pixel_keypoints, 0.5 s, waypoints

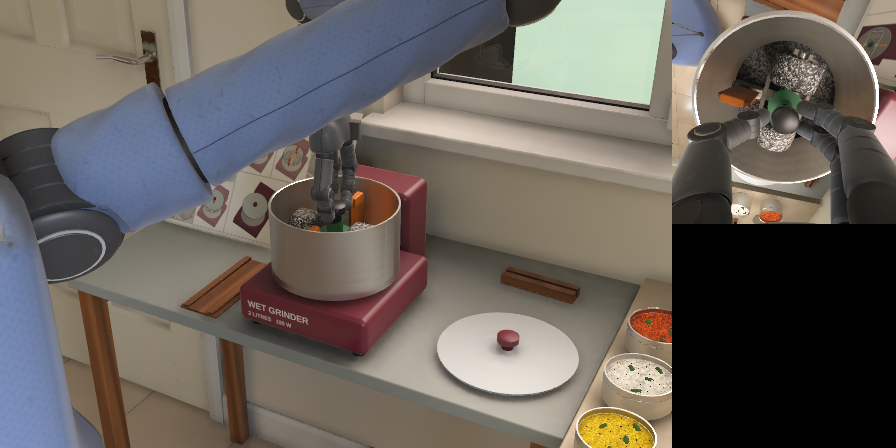R -6 -34 1501, 2 89 46, 27 -44 86, 33, tips 0 -29 176, 15 26 178, -15 27 178. Base. Camera 867, -2 -89 -46

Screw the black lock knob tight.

R495370500508477502486461498t500499500i500503500m500502500 B500500500
